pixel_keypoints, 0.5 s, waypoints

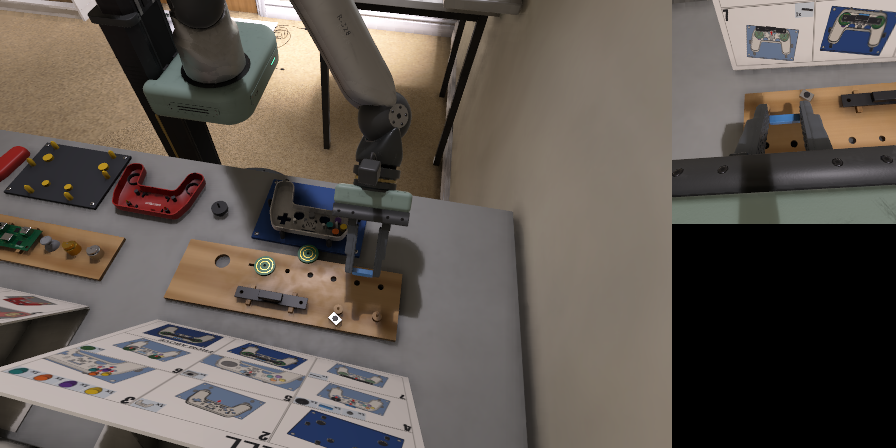R 42 65 575, -13 98 15, -98 -14 10, 31. Base. Camera 615, 0 -55 -83

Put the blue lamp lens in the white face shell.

R484376609488485607461479606
